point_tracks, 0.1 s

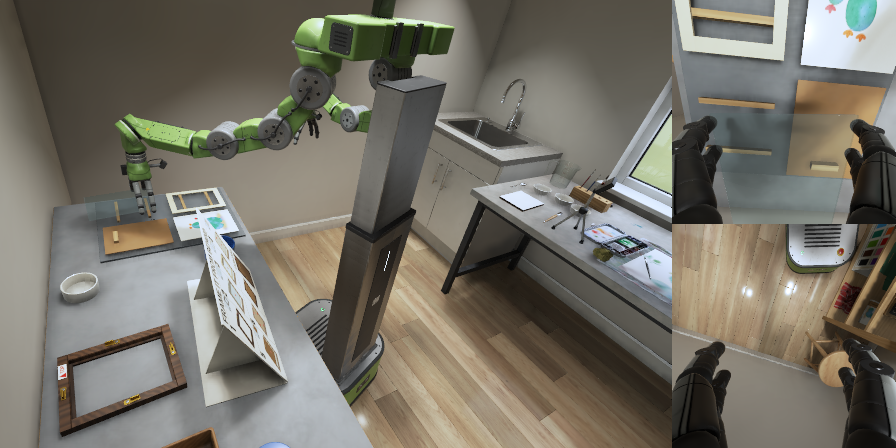R -150 -404 1738, -14 83 54, -63 35 -70, 126, tips 18 -74 147, 18 74 147, -18 74 147, -18 -74 147. L -672 -86 1298, -14 83 54, 54 52 -66, 126, tips 18 80 143, 18 -81 142, -18 -80 142, -18 81 142. Base. Camera 845, 15 -82 -55
0: (305.4, 111.0, 1.673)
1: (313.3, 133.6, 1.789)
2: (291.7, 139.5, 1.687)
3: (0.018, -0.074, 0.147)
4: (0.018, 0.074, 0.147)
5: (-0.018, 0.074, 0.147)
6: (-0.018, -0.074, 0.147)
10: (137.0, 167.1, 1.233)
11: (146.4, 208.8, 1.250)
12: (137.9, 188.7, 1.346)
13: (0.018, 0.080, 0.143)
14: (0.018, -0.081, 0.142)
15: (-0.018, -0.080, 0.142)
16: (-0.018, 0.081, 0.142)
base: (0.000, 0.000, 0.000)

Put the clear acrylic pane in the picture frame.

0: (305.9, 110.4, 1.658)
1: (313.8, 133.0, 1.776)
2: (292.0, 139.2, 1.675)
10: (136.2, 168.3, 1.222)
11: (145.8, 210.4, 1.241)
12: (137.2, 189.6, 1.336)
13: (0.018, 0.053, 0.150)
14: (0.018, -0.039, 0.151)
15: (-0.018, -0.040, 0.151)
16: (-0.018, 0.039, 0.151)
base: (-0.034, 0.018, 0.060)
